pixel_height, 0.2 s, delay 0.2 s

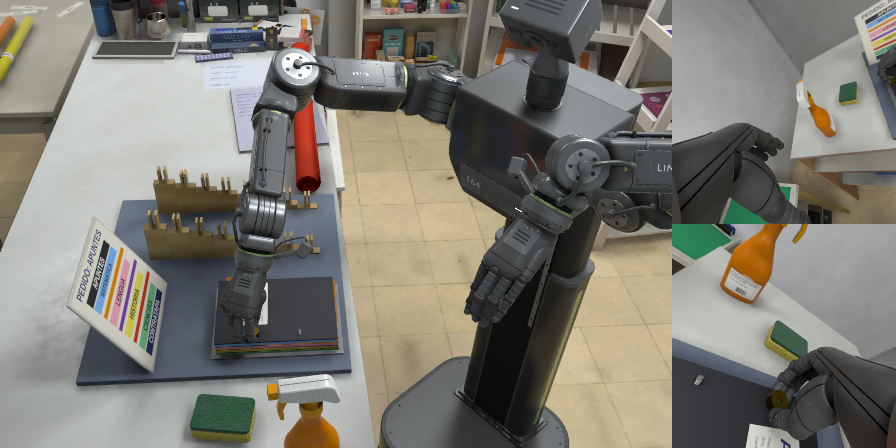R -133 929 788, 0 100 2, -33 2 -94, 13, tips 11 28 103, 21 54 105, 5 53 104, -8 34 52, -17 33 47. L 224 684 649, 0 100 0, 75 0 66, 81, tips 13 10 103, 18 -89 104, 3 -90 105, -11 -90 102, -24 -88 86. Base. Camera 990, 1 66 75, 100 -1 0

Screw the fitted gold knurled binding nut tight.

R252329062499619501487t505517494i498491498m500492497r500500497l500500498 L496291306 B500500500
